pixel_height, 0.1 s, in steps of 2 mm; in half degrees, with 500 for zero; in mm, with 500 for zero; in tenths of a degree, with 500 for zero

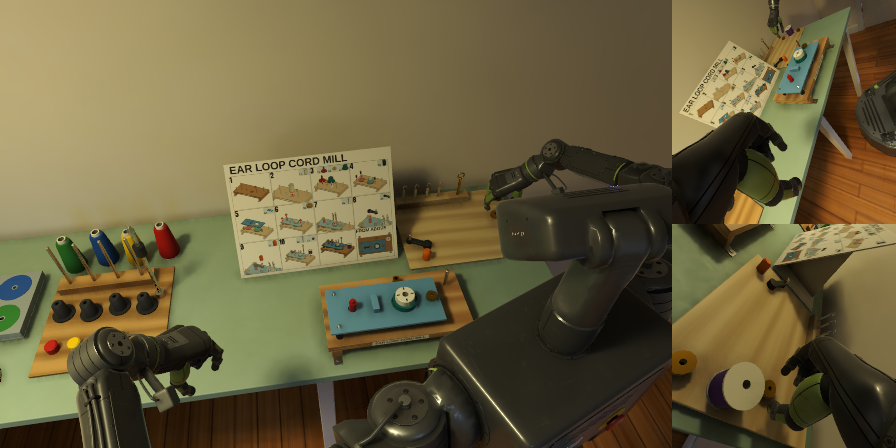R 428 959 1005, -1 98 20, -100 0 -5, 23, tips 15 20 124, 15 74 125, 6 44 74, -10 40 66, -22 39 59. L -253 774 404, 1 100 -1, -61 0 -79, 25, tips 15 -19 125, 15 -74 125, 7 -44 74, -10 -41 66, -21 -39 60. Base. Camera 1770, -2 71 70, 100 3 0

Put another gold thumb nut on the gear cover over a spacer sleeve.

R497207403t500500500i500500500m500500500r500500500l501500499 L202376498500500500499t500500500i500500500m500500500r500500499l499500500 B500500500
